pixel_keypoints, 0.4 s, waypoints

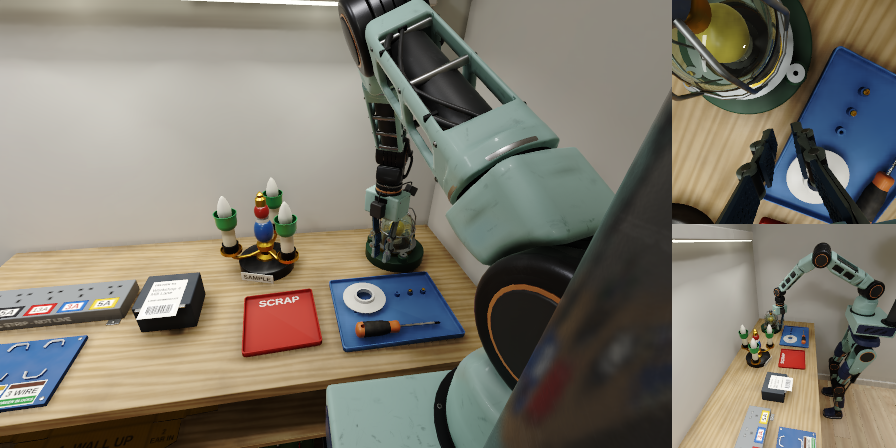R 123 76 854, -2 86 51, 76 34 -55, 22. Base. Camera 580, 2 -86 -51

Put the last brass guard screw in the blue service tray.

R533458559528508562531519550 B500500500
